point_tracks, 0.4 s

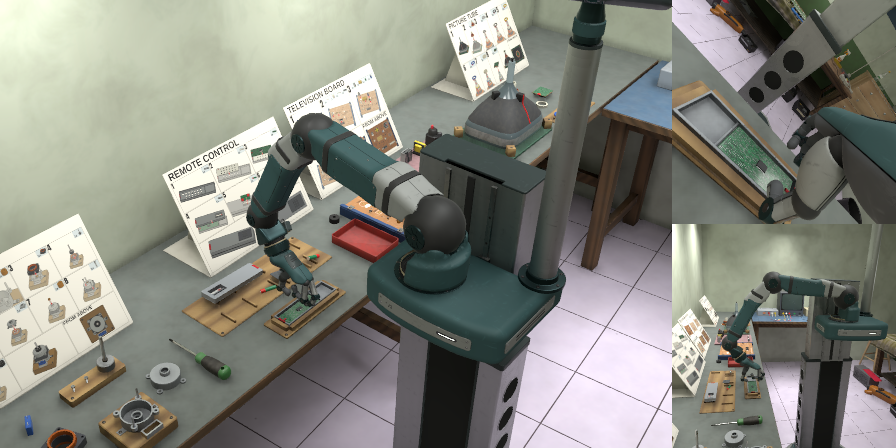R -97 193 2053, -8 87 49, 78 37 -51, 30, tips 16 16 107, 16 78 108, 6 44 74. Base. Camera 1369, 1 -82 -57
0: (298.7, 260.0, 1.993)
1: (288.2, 296.6, 2.065)
2: (303.3, 304.9, 2.040)
3: (0.016, 0.016, 0.107)
4: (0.016, 0.078, 0.108)
5: (0.006, 0.044, 0.074)
base: (0.000, 0.000, 0.000)

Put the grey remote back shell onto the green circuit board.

0: (298.5, 256.6, 1.988)
1: (288.1, 293.5, 2.060)
2: (303.3, 301.8, 2.034)
4: (0.016, 0.079, 0.108)
